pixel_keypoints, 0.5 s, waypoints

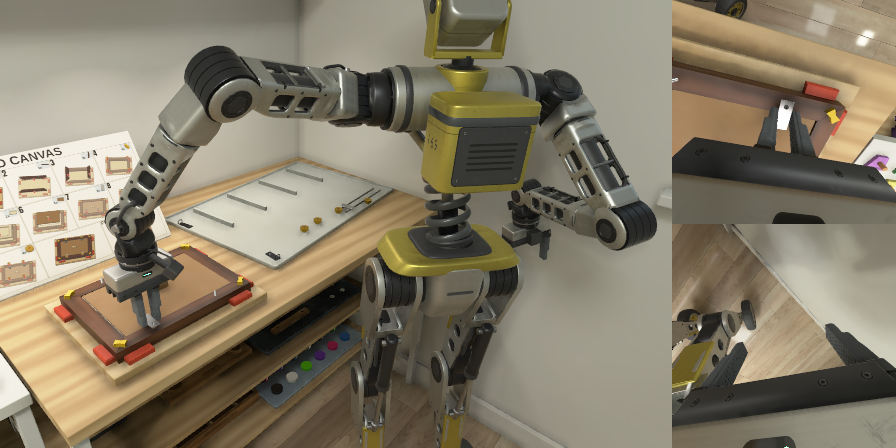R 512 101 1260, 16 86 48, 94 -29 19, 110. L -354 174 878, -4 88 47, -64 33 -69, 17. Base. Camera 637, 4 -89 -46

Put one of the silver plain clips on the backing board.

R687497500665565500706543500 L304561506309645511319637498 B500500500
